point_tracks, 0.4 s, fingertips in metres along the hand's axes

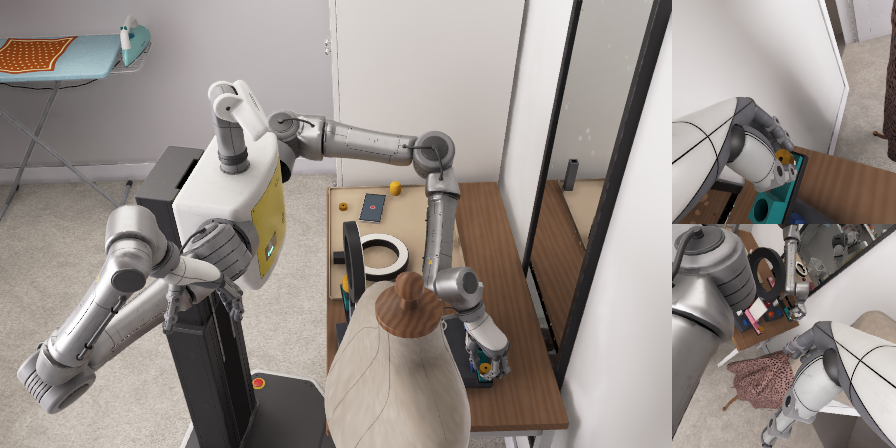R -246 168 1263, -5 88 48, 88 -19 43, 104, tips 9 -10 133, 25 112 135, 7 113 135, -11 113 131. L 351 346 1661, 2 75 66, -73 -44 52, 20, tips 16 -33 134, 25 -66 135, 7 -73 135, -11 -44 65. Base. Camera 1515, -4 -76 -65
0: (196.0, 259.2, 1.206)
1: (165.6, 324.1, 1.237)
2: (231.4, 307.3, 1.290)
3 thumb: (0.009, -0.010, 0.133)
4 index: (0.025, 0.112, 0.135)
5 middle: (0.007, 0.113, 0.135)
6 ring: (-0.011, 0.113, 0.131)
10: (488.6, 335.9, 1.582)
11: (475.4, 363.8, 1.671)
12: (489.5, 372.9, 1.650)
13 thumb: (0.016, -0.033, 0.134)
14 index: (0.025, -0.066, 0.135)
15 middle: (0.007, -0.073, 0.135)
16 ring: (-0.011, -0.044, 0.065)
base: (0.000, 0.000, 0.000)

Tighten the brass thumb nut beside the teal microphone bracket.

0: (196.0, 259.5, 1.205)
1: (165.5, 324.4, 1.236)
2: (231.5, 307.6, 1.290)
10: (488.7, 335.5, 1.584)
11: (480.5, 364.3, 1.671)
12: (484.4, 372.4, 1.653)
13 thumb: (0.016, -0.043, 0.131)
14 index: (0.024, -0.064, 0.134)
15 middle: (0.007, -0.065, 0.132)
16 ring: (-0.011, -0.045, 0.061)
